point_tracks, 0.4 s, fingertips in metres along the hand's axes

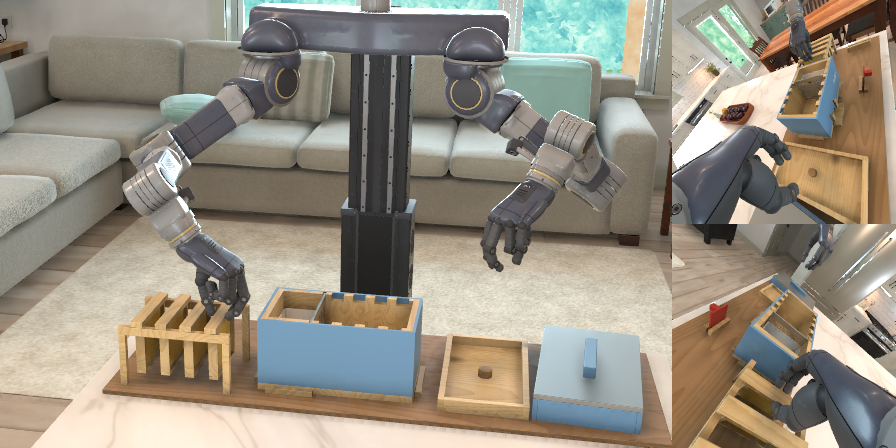R -193 144 1671, -3 95 31, 99 8 -15, 17, tips 15 30 125, 24 63 125, 6 63 125, -10 40 66, -21 39 60. L 290 61 1683, -2 95 31, 82 -17 55, 32, tips 15 -23 124, 24 -70 125, 7 -71 125, -10 -40 66, -22 -39 60. Base. Camera 792, 1 -95 -31
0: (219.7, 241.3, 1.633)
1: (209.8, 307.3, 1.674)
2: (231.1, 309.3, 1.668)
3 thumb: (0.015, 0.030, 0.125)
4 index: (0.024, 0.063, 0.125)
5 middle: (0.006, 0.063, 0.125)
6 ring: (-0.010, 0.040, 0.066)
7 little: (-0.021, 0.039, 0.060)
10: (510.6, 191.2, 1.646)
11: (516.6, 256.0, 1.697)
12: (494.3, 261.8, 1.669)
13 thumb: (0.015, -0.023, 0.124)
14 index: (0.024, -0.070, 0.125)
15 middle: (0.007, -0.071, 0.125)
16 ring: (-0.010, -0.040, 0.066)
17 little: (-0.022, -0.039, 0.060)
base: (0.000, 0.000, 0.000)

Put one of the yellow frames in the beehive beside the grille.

0: (219.2, 238.4, 1.631)
1: (214.1, 305.1, 1.670)
2: (225.9, 306.2, 1.667)
3 thumb: (0.016, 0.045, 0.120)
4 index: (0.022, 0.055, 0.123)
5 middle: (0.006, 0.054, 0.122)
6 ring: (-0.010, 0.040, 0.061)
7 little: (-0.020, 0.039, 0.054)
10: (510.4, 191.2, 1.645)
11: (516.5, 256.0, 1.697)
12: (494.2, 261.8, 1.669)
14 index: (0.024, -0.071, 0.125)
17 little: (-0.021, -0.039, 0.060)
